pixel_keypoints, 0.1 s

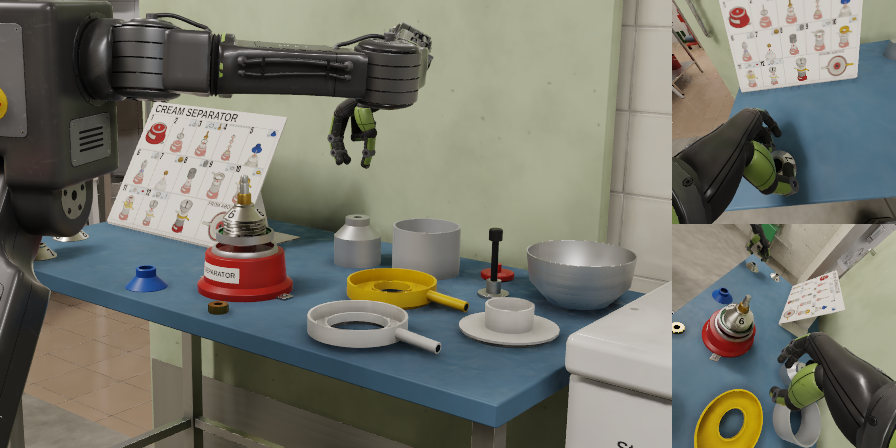R 31 -113 1792, -1 98 21, -69 -16 70, 38, tips 15 20 124, 24 74 125, 6 73 125, -10 40 66, -21 39 59. L -571 -2 2030, 41 91 -1, -43 19 -88, 27, tips 16 -18 107, 16 -77 108, 7 -43 75, -10 -40 66, -22 -39 59. Base. Camera 524, 1 -98 -22

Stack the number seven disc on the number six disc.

R518298500530404499504397501t501499499i500500500m500500500r500500500l500500500 L178425506196512508210505505i500500500m500500499r500500499l500500500 B500500500
